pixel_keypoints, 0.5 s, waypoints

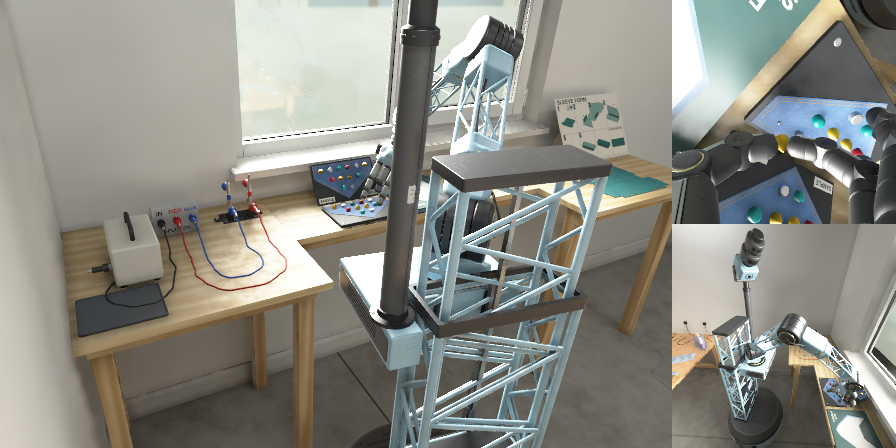R 159 -121 1823, -30 86 42, -36 31 -88, 8, tips 0 -18 159, 30 95 176, 0 13 160, -30 95 176. Base. Camera 773, 3 -89 -46

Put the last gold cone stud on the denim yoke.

R554413507543457504542459509t500506497i500500500m500492495r500500500 B500500500
